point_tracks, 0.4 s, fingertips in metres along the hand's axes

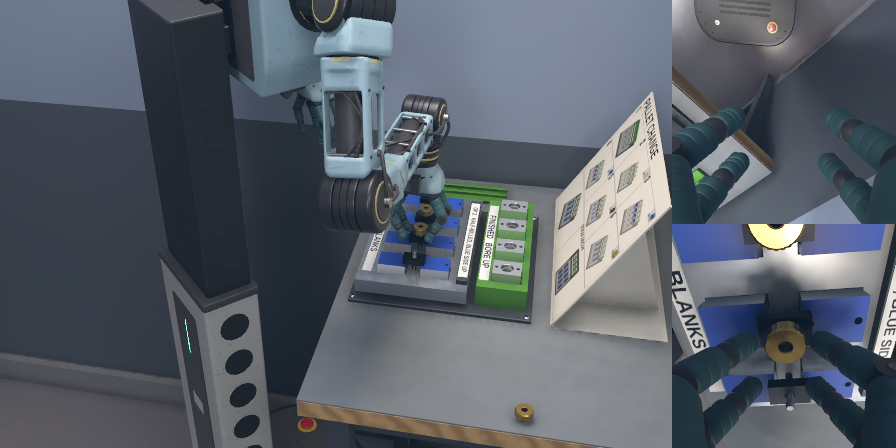R 150 11 1566, -1 90 43, 96 13 -26, 34, tips 18 -25 131, 19 25 131, -19 24 131, -19 -24 131. L -36 -195 1794, 3 84 55, -58 -43 69, 52, tips 19 34 131, 19 -34 131, -19 -34 131, -19 34 131. Base. Camera 922, -3 -84 -55
0: (420.1, 168.1, 1.514)
1: (402.6, 227.1, 1.573)
2: (431.5, 230.9, 1.559)
3 thumb: (0.018, -0.025, 0.131)
4 index: (0.019, 0.025, 0.131)
5 middle: (-0.019, 0.024, 0.131)
6 ring: (-0.019, -0.024, 0.131)
10: (315.7, 76.9, 1.728)
11: (308.4, 124.1, 1.818)
12: (327.9, 136.3, 1.769)
13 thumb: (0.019, 0.034, 0.131)
14 index: (0.019, -0.034, 0.131)
15 middle: (-0.019, -0.034, 0.131)
16 ring: (-0.019, 0.034, 0.131)
base: (0.000, 0.000, 0.000)

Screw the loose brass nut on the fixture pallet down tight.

0: (420.9, 168.4, 1.514)
1: (416.0, 233.7, 1.554)
2: (436.1, 222.2, 1.584)
5 middle: (-0.019, 0.025, 0.131)
10: (315.8, 76.9, 1.728)
11: (308.4, 124.1, 1.818)
12: (327.9, 136.2, 1.769)
